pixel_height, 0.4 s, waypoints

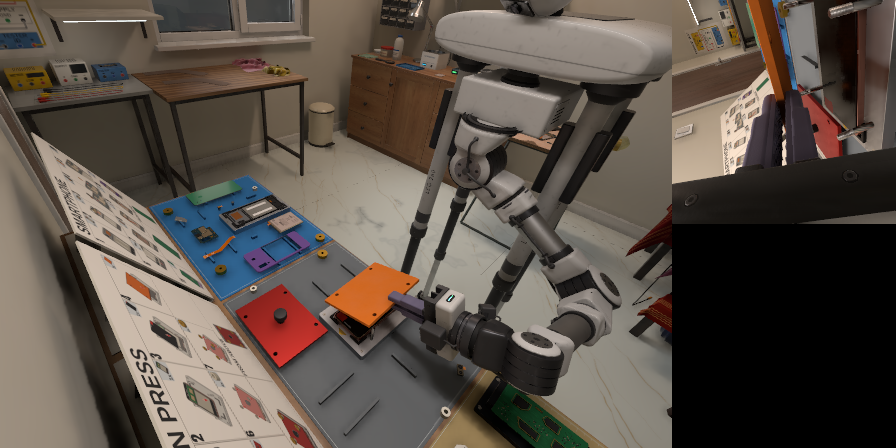R 142 463 376, -68 30 67, 22 95 -20, 5. Base. Camera 556, 4 61 79, 100 -7 0

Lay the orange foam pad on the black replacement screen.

R396300091502505502501 B500500500
